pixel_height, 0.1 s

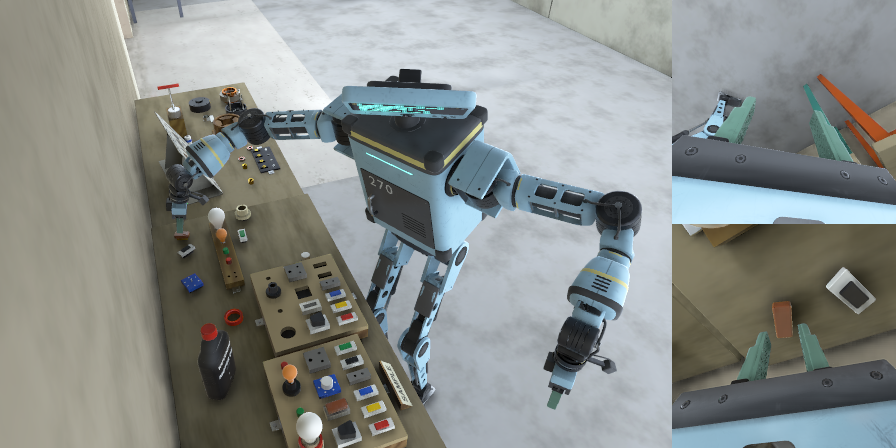R -584 1196 1480, -19 98 -2, 17 1 -99, 35. L 517 1150 755, 1 100 -1, -51 0 -86, 68. Base. Camera 1258, -1 63 78, 100 2 0

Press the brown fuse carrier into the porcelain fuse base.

R180227054500514502500 L555391107 B500500500
